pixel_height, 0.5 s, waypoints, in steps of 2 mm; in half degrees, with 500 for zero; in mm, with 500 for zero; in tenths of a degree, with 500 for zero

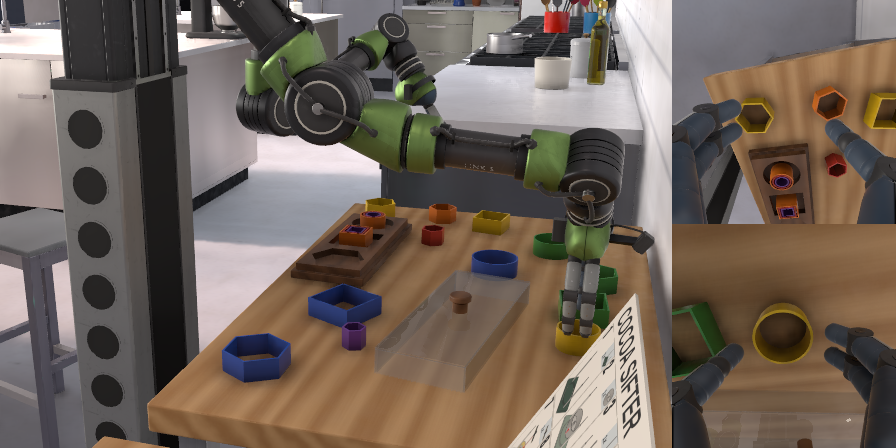R 341 462 1086, -1 100 0, -33 0 -94, 72, tips 0 -45 145, 12 44 147, -12 44 147. L 168 366 1768, 0 100 0, 84 0 -54, 74, tips 0 46 146, 12 -45 147, -12 -45 147. Base. Camera 1336, 0 29 96, 100 0 0

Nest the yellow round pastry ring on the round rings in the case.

R578327425500500500491t500507500i500495500m500495500 L413144485500500500499t500500500i500500500m500500500 B500500500
